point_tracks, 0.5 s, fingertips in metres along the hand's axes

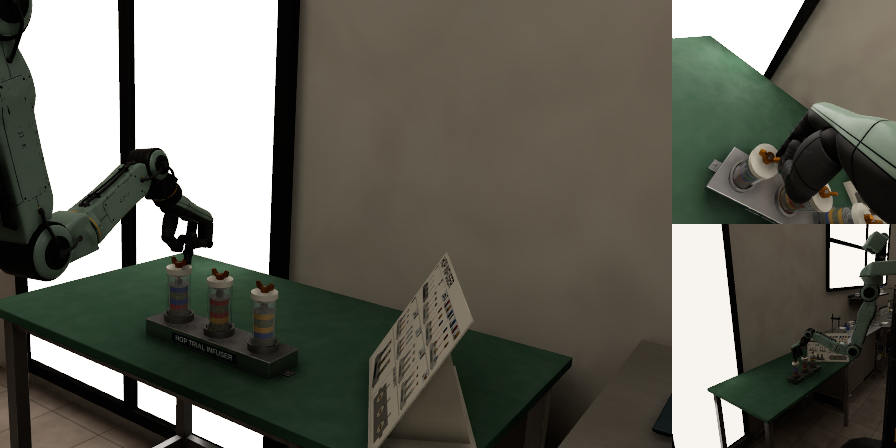R -346 78 1652, -5 97 23, 60 -16 79, 0, tips 27 53 96, 22 63 151, 8 53 90, -14 48 80. Base. Camera 660, 5 -97 -23
0: (185.1, 206.2, 1.624)
1: (181.6, 257.8, 1.644)
2: (188.2, 256.1, 1.660)
3 thumb: (0.027, 0.053, 0.096)
4 index: (0.022, 0.063, 0.151)
5 middle: (0.008, 0.053, 0.090)
6 ring: (-0.014, 0.048, 0.080)
base: (0.000, 0.000, 0.000)

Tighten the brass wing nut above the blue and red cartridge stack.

0: (188.1, 201.0, 1.633)
1: (184.4, 252.4, 1.653)
2: (191.0, 250.9, 1.668)
3 thumb: (0.027, 0.053, 0.097)
4 index: (0.023, 0.052, 0.147)
